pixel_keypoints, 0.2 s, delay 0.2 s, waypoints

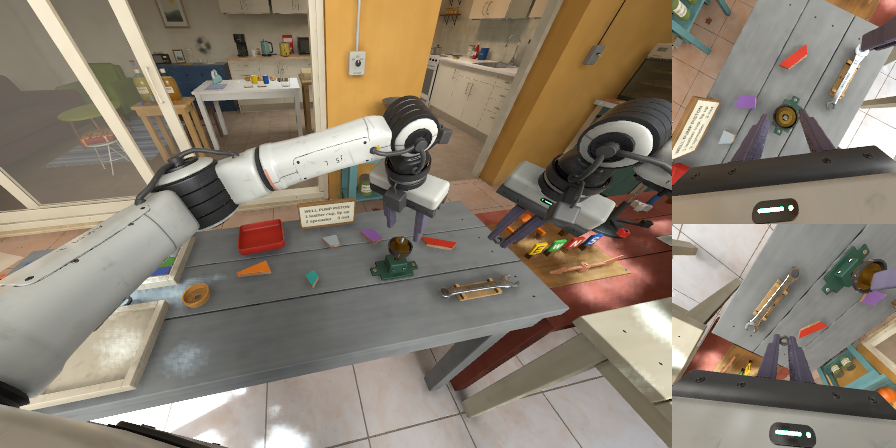R 353 29 479, 8 51 86, -68 -60 42, 16. L 156 10 511, 22 54 81, 73 46 -51, 56. Base. Head 13 42. Camera 502, 0 -75 -67

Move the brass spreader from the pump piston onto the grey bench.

R702469501669525503656512497 L565473546576528545554509529 B499500500 E496499
